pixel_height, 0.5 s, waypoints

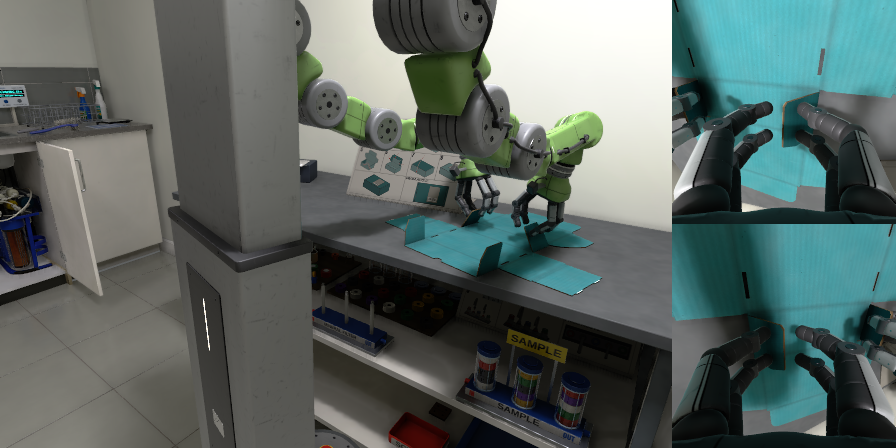R 489 364 1002, -17 96 23, -56 -29 77, 27, tips 18 -22 147, 18 21 147, -18 21 147, -18 -22 147. L 399 365 1125, 17 96 -23, -57 29 77, 26, tips 18 22 147, 18 -20 147, -18 -21 146, -18 22 147. Base. Camera 421, 0 34 94, 100 0 0

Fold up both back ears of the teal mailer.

R520233027502500501499t500501500i500500500m500500501r500502499 L483221027498500499499t500499500i500500500m500500500r500498500 B500500500
